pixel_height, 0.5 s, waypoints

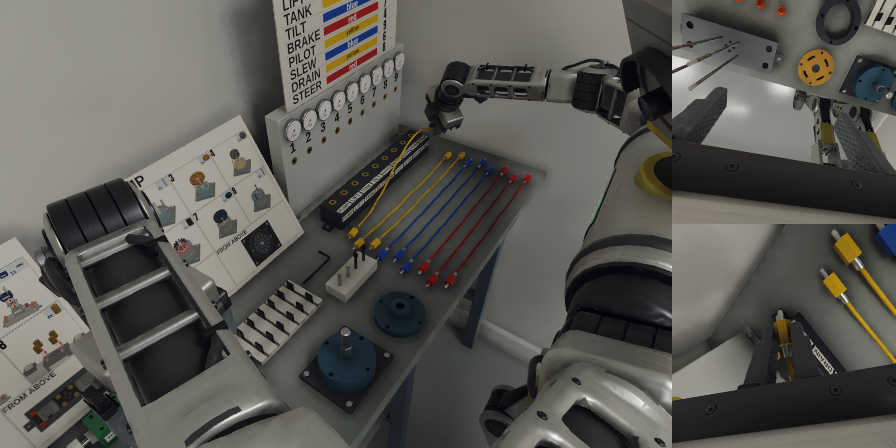R 243 647 1097, -6 88 48, 32 47 -82, 15. L -167 418 233, 0 100 0, 57 0 82, 110. Base. Camera 735, -3 67 74, 100 4 0

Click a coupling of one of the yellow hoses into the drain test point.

R429124107483534565485 L183385317 B500500500
